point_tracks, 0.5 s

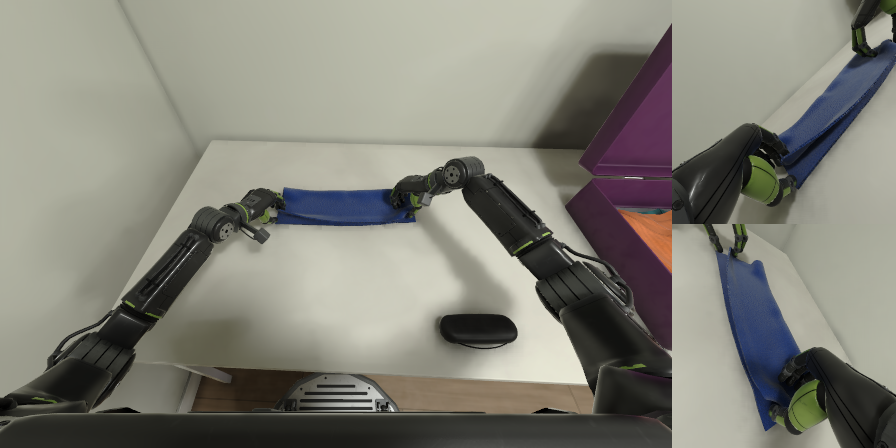R 200 -44 747, 2 62 79, -67 -58 47, 36, tips 15 22 124, 21 71 125, 4 74 126, -14 71 123, -28 75 109. L -171 -30 737, 18 29 94, -39 90 -21, 22, tips 15 -30 124, 21 -67 125, 4 -65 125, -13 -65 122, -28 -66 110. Base. Head 0 52. Camera 585, 0 -62 -79
0: (411.3, 177.4, 0.652)
1: (410.1, 213.4, 0.734)
2: (395.2, 203.1, 0.760)
3: (0.015, 0.022, 0.124)
4: (0.021, 0.071, 0.125)
5: (0.004, 0.074, 0.126)
6: (-0.014, 0.071, 0.123)
7: (-0.028, 0.075, 0.109)
10: (257.1, 196.6, 0.624)
11: (273.1, 219.0, 0.732)
12: (279.3, 206.4, 0.741)
13: (0.015, -0.030, 0.124)
14: (0.021, -0.067, 0.125)
15: (0.004, -0.065, 0.125)
16: (-0.013, -0.065, 0.122)
17: (-0.028, -0.066, 0.110)
base: (0.000, 0.000, 0.000)
head: (0.001, 0.906)

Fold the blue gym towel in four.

0: (415.6, 180.2, 0.646)
1: (413.2, 216.1, 0.729)
2: (396.8, 204.1, 0.756)
3: (0.015, 0.019, 0.124)
4: (0.021, 0.075, 0.125)
5: (0.004, 0.075, 0.125)
6: (-0.013, 0.075, 0.121)
7: (-0.028, 0.076, 0.109)
10: (255.2, 198.6, 0.619)
11: (271.6, 220.7, 0.728)
12: (277.3, 209.4, 0.736)
13: (0.016, -0.040, 0.122)
15: (0.004, -0.068, 0.125)
16: (-0.013, -0.067, 0.122)
17: (-0.028, -0.068, 0.109)
head: (-0.001, 0.907)
